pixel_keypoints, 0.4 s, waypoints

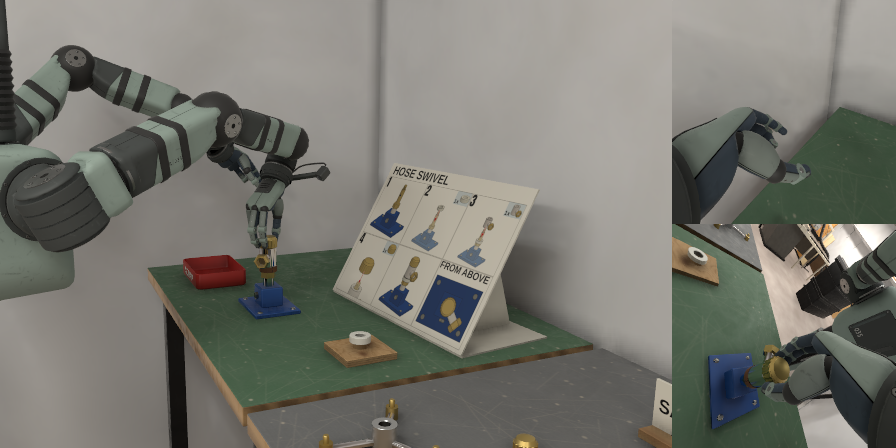R -131 30 1384, -1 98 19, -46 17 -87, 35, tips 12 16 104, 21 62 105, 6 63 106, -9 37 47. L -180 -96 1697, 62 77 17, 2 20 -98, 34, tips 13 -7 105, 13 -71 105, 5 -37 63, -9 -34 55. Base. Camera 442, 1 -98 -20

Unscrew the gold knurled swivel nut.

R431430499448521486416523513t500498500i499504500m500502500r500497508 L391379500422440502424436498t500500500i500500500m500500499r500500500 B500500500
